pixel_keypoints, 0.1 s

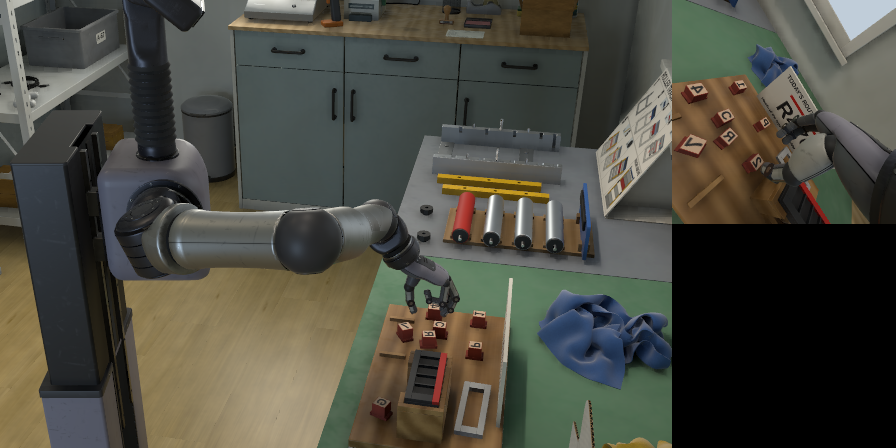R 162 147 1499, -1 89 45, 100 1 -1, 39, tips 13 14 104, 20 65 105, 5 65 106, -9 34 55. Base. Camera 951, 0 -89 -46

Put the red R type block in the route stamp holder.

R595540532574626531610627531t500500500i500500500m500500500r500500500 B500500500
